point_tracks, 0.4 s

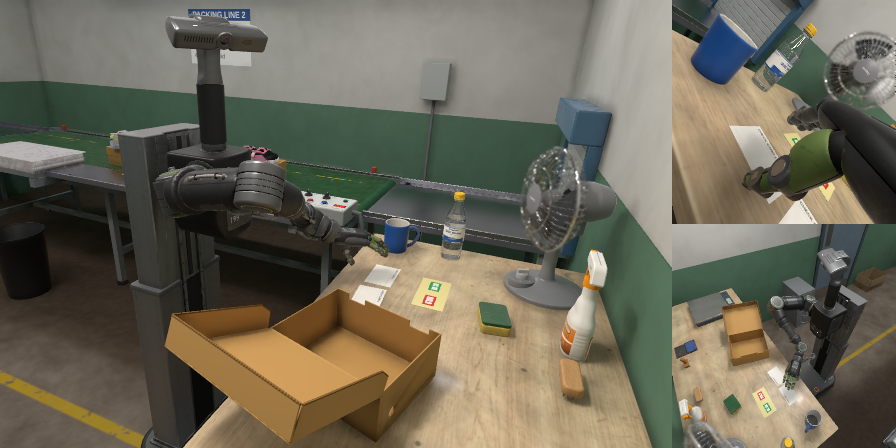R 81 96 1198, 33 85 42, 92 -39 7, 81, tips 32 14 114, 26 107 107, 6 115 110, -13 104 109, -33 101 89. Camera 1427, 4 -93 -36
0: (350.3, 220.7, 1.148)
1: (347.3, 263.6, 1.195)
2: (379.6, 249.7, 1.202)
3: (0.032, 0.014, 0.114)
4: (0.026, 0.107, 0.107)
5: (0.006, 0.115, 0.110)
6: (-0.013, 0.104, 0.109)
7: (-0.033, 0.101, 0.089)

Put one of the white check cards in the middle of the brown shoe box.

0: (350.3, 220.8, 1.148)
1: (351.6, 261.7, 1.196)
2: (375.3, 251.5, 1.201)
3: (0.050, 0.049, 0.105)
4: (0.026, 0.112, 0.104)
5: (0.006, 0.123, 0.105)
6: (-0.014, 0.111, 0.105)
7: (-0.035, 0.106, 0.085)
